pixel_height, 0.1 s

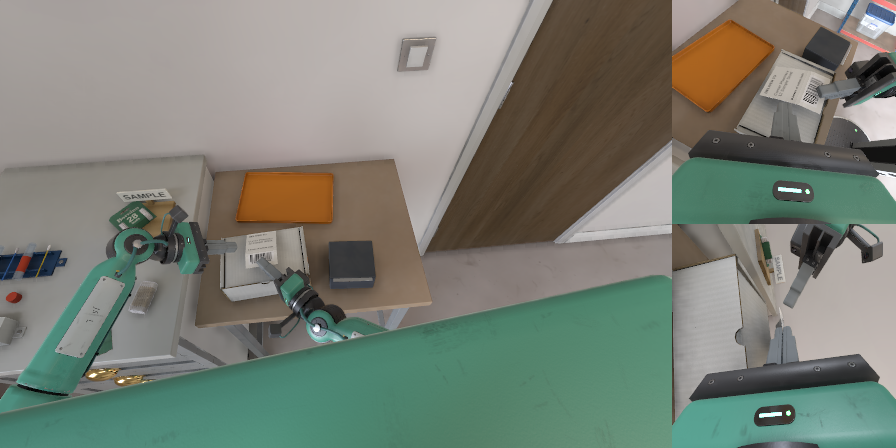R -173 698 331, -74 -1 67, 1 -100 0, 0. L -253 680 367, 70 62 34, 44 0 -90, 0. Base. Head -11 57. Camera 837, 0 84 54, 100 0 0

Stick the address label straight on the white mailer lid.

R263263137500500500501 L232245157500500500501 B500500500 E500500
